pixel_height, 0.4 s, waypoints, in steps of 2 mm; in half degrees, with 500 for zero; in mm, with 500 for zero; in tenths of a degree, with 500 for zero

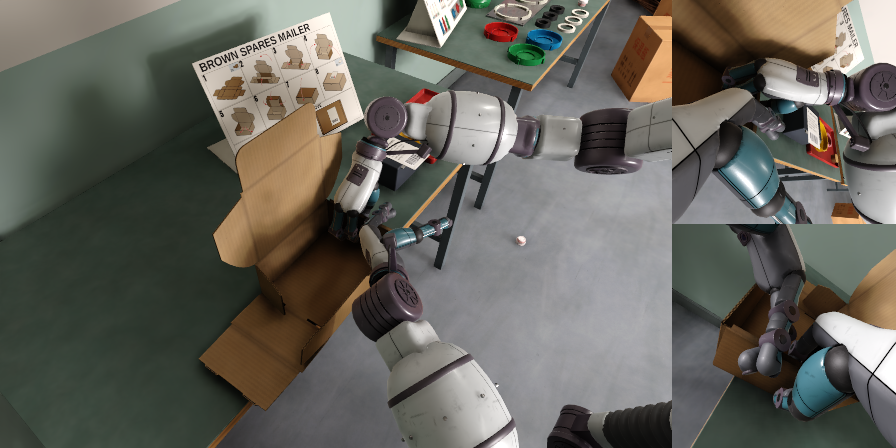R 41 729 651, -1 100 -3, -61 -3 -79, 6, tips 20 46 152, 30 72 154, 6 73 153. L 148 633 598, 70 10 71, 68 -41 -61, 117, tips 22 14 152, 32 -127 155, 17 -120 156. Base. Camera 1540, 0 74 68, 100 0 0

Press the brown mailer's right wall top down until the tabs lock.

R353230406499500500494t503506498i500495498m500498499 L409224444496501492502t500500500i498497499m482479495 B500500500
